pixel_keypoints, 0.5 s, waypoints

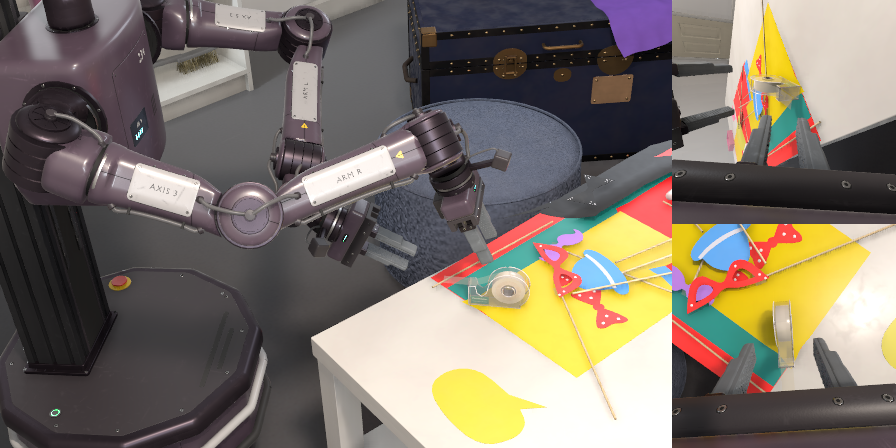R 247 32 1495, 46 77 44, -21 57 -79, 60. L 117 54 1547, 91 42 7, -37 70 61, 25. Camera 1029, -7 -81 -58

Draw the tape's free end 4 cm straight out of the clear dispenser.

done
